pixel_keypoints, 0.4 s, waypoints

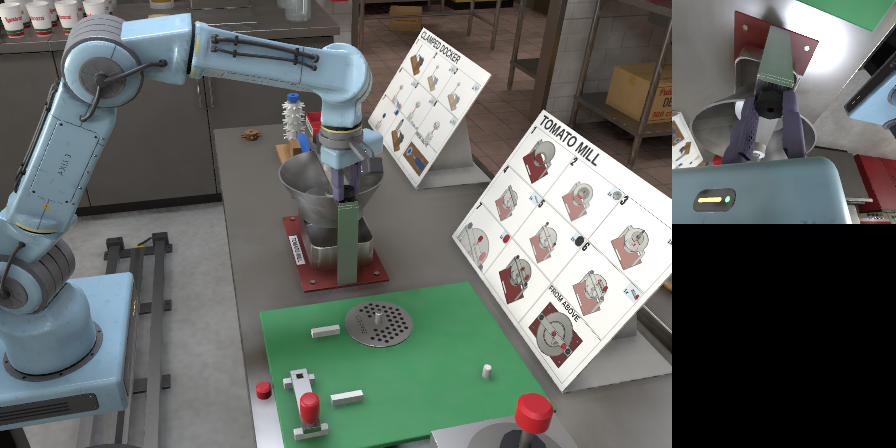R 8 -54 971, 0 85 53, -74 36 -58, 25. Base. Camera 660, 0 -85 -53

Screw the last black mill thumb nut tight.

R503344509514447495492446523 B500500500
